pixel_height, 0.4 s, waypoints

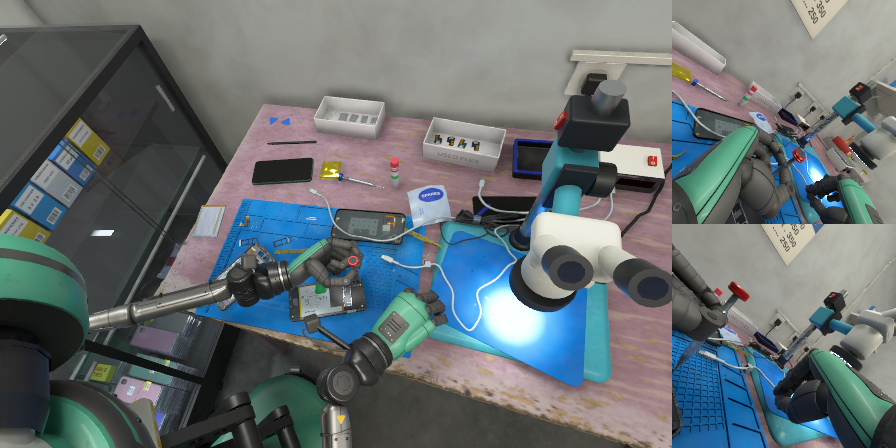R 60 645 214, 49 79 37, 56 -61 56, 0, tips 14 40 124, 21 49 125, 4 50 125, -12 51 122, -28 53 109. L -46 610 273, 91 13 -39, -39 0 -92, 0, tips 18 -37 106, 19 -54 108, 6 -46 62, -10 -43 56, -22 -42 51. Camera 694, -13 84 52, 99 15 0

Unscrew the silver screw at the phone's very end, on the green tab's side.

R423304048500500500501t501503499i501502500m500500500r500500500l500501500 L361269081500481500501t502484491i503515490m500500500r500500500l500500500
